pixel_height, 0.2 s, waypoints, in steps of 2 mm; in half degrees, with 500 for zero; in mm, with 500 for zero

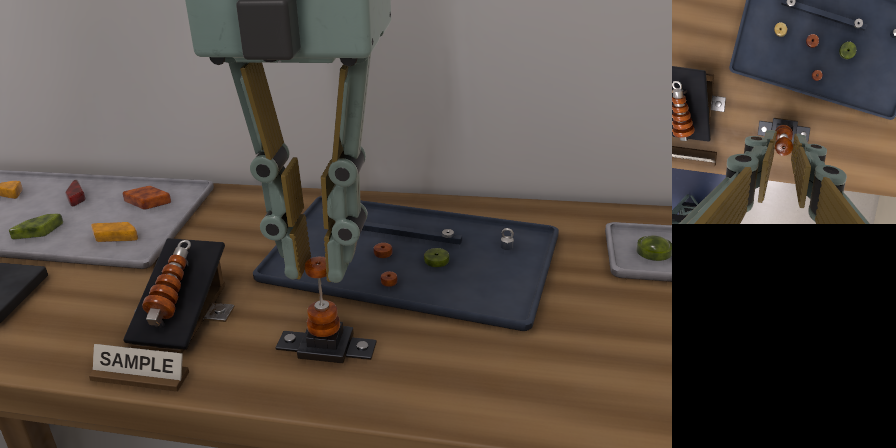R -37 305 492, 0 100 0, 97 0 -24, 21. Camera 1256, -4 50 86, 100 7 0

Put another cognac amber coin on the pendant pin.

R317263467500500500497
